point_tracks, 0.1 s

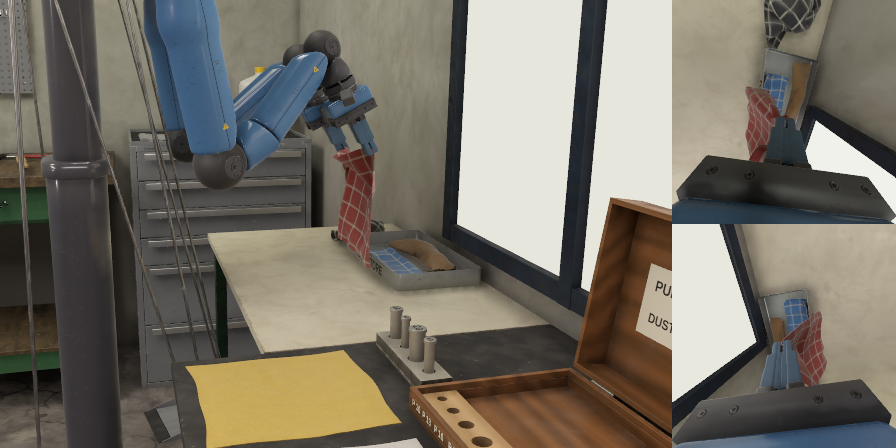R 70 -159 1524, 44 84 33, -86 50 -14, 2. L 14 -177 1714, 43 84 33, 86 -50 14, 2. Base. Camera 1289, 1 -97 -23
0: (343.5, 95.0, 1.485)
1: (373.0, 144.2, 1.526)
2: (364.0, 149.2, 1.523)
10: (318.6, 101.2, 1.675)
11: (345.2, 144.9, 1.716)
12: (337.2, 149.4, 1.713)
base: (0.000, 0.000, 0.000)

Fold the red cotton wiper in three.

0: (348.6, 93.3, 1.482)
1: (377.6, 142.7, 1.523)
2: (369.4, 147.4, 1.520)
10: (321.6, 100.4, 1.681)
11: (347.9, 144.0, 1.721)
12: (340.5, 148.2, 1.719)
